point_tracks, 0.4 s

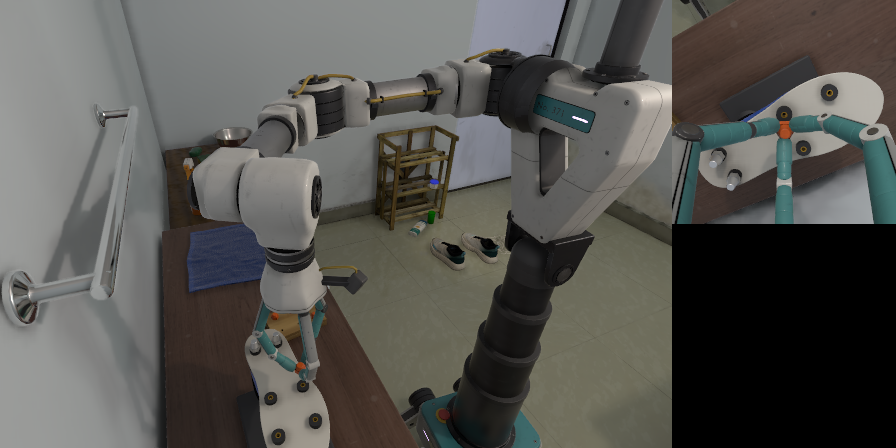R -54 213 569, 1 84 54, -56 45 -70, 11, tips 0 -11 198, 11 6 199, -10 6 198. Base. Camera 701, 0 -84 -54
0: (294.0, 306.7, 0.504)
1: (305.5, 357.3, 0.579)
2: (292.7, 371.7, 0.558)
3: (0.000, -0.011, 0.198)
4: (0.011, 0.006, 0.199)
5: (-0.010, 0.006, 0.198)
base: (0.000, 0.000, 0.000)

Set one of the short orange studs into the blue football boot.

0: (296.1, 315.1, 0.514)
1: (304.7, 366.2, 0.585)
2: (297.1, 375.9, 0.571)
3: (0.000, 0.001, 0.194)
4: (-0.005, -0.003, 0.192)
5: (0.005, -0.002, 0.192)
